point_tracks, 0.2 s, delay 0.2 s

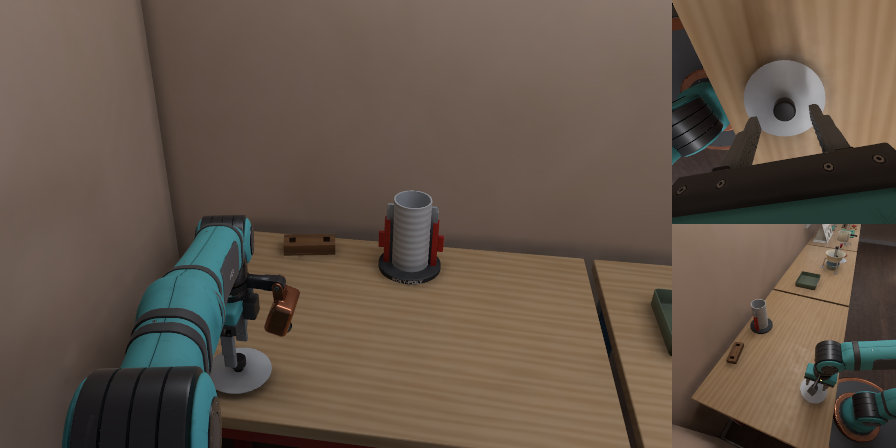R -178 220 1226, 1 86 51, 16 -50 85, 60. Camera 883, -1 -86 -51
0: (229.5, 291.8, 1.165)
1: (228.9, 361.4, 1.192)
2: (241.5, 331.9, 1.260)

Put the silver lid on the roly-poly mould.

0: (230.9, 306.3, 1.181)
1: (230.3, 374.6, 1.208)
2: (242.6, 344.8, 1.276)
